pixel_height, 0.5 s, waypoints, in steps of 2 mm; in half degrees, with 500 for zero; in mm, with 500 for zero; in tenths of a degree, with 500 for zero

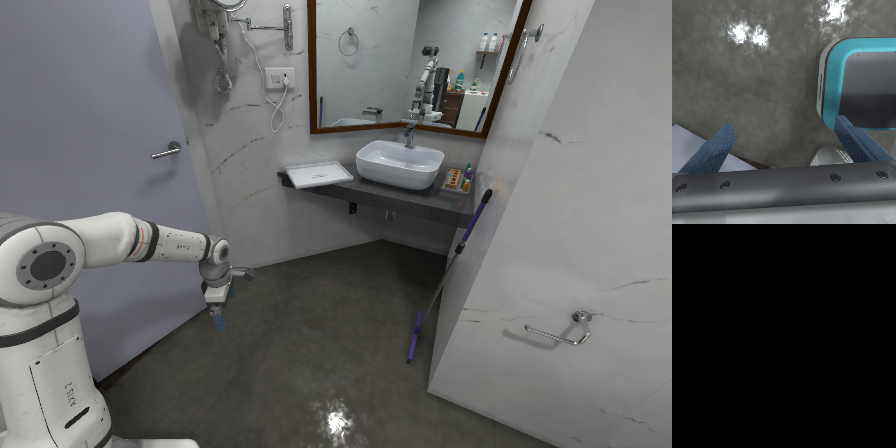R -298 673 539, -1 100 0, 9 0 -100, 110. Base. Camera 1434, 2 56 83, 100 -3 0

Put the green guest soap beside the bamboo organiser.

R240303397499509499500 B500500500
